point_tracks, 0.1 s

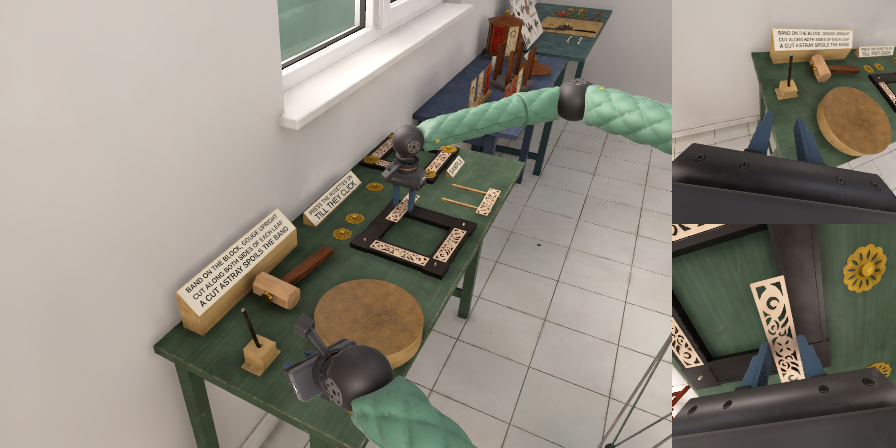R 201 -59 1566, 1 82 57, -85 -29 43, 36. L -60 233 882, -44 13 89, 82 -33 46, 30. Base. Camera 1688, -1 -82 -57
0: (405.0, 167.9, 1.498)
1: (411.0, 205.9, 1.554)
2: (393.9, 200.8, 1.578)
10: (330.4, 369.9, 0.775)
11: (312.0, 355.0, 0.893)
12: (286.7, 368.3, 0.870)
base: (0.000, 0.000, 0.000)

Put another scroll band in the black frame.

0: (390.2, 174.9, 1.485)
1: (396.1, 212.8, 1.542)
2: (380.0, 207.7, 1.565)
10: (330.5, 369.7, 0.775)
11: (312.1, 354.8, 0.893)
12: (286.8, 368.1, 0.870)
